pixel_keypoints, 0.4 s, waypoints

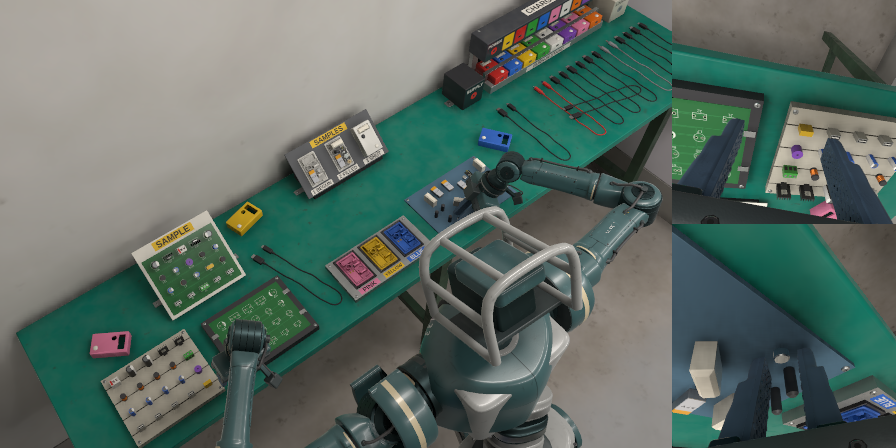R 329 -21 1796, -47 57 68, 12 80 -59, 22. L -209 314 1440, -21 50 84, -79 42 -44, 60. Base. Camera 1474, -3 -59 -81

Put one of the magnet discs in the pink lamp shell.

R650446500621480497623493502 L406690500 B500500500
